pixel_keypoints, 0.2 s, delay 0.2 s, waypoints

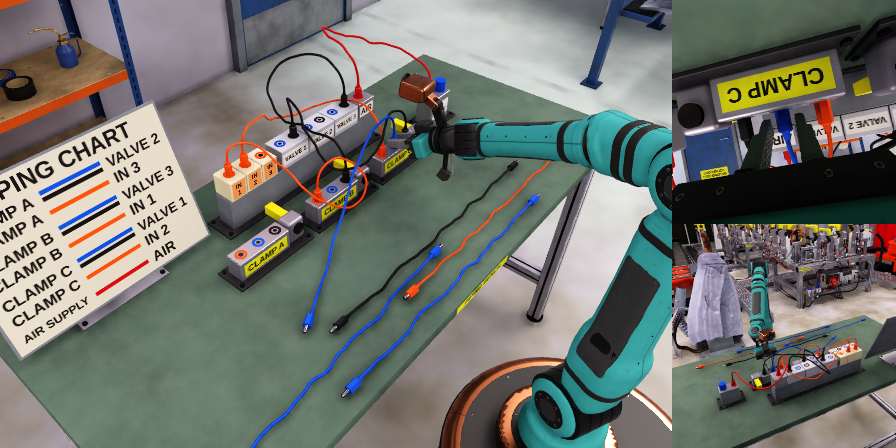R 151 -206 1459, -68 -9 73, -66 50 -56, 28. Base. Camera 908, 0 -74 -67

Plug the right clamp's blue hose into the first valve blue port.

R615360463580356466569368466 B500500500
